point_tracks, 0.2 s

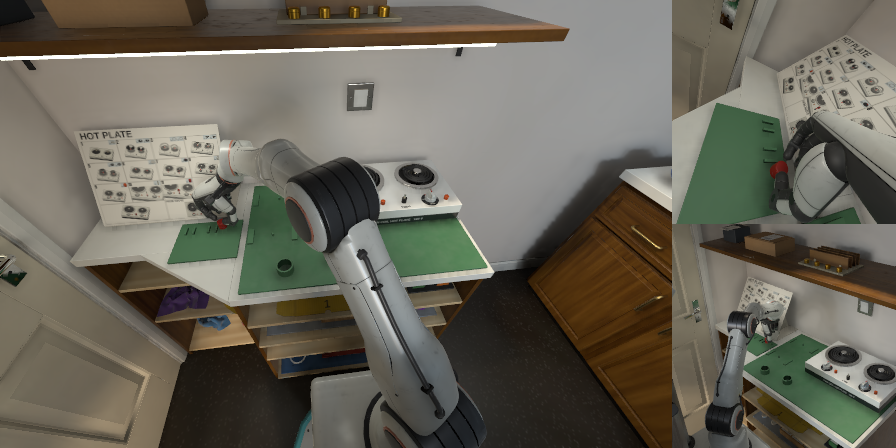R -375 -7 847, 0 70 72, -92 -28 27, 11, tips 24 44 154, 25 91 156, 9 61 105, -14 57 94, -31 55 85. Base. Head -7 46. Camera 631, 0 -70 -72
0: (208.0, 192.3, 0.761)
1: (224.7, 222.1, 0.843)
2: (217.2, 219.5, 0.851)
3: (0.024, 0.044, 0.154)
4: (0.025, 0.091, 0.156)
5: (0.009, 0.061, 0.105)
6: (-0.014, 0.057, 0.094)
7: (-0.031, 0.055, 0.085)
base: (0.000, 0.000, 0.000)
head: (-0.120, 0.800)

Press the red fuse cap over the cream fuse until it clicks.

0: (208.0, 192.3, 0.761)
1: (224.4, 221.9, 0.843)
2: (217.5, 219.6, 0.851)
3: (0.024, 0.045, 0.154)
4: (0.025, 0.086, 0.156)
7: (-0.030, 0.055, 0.085)
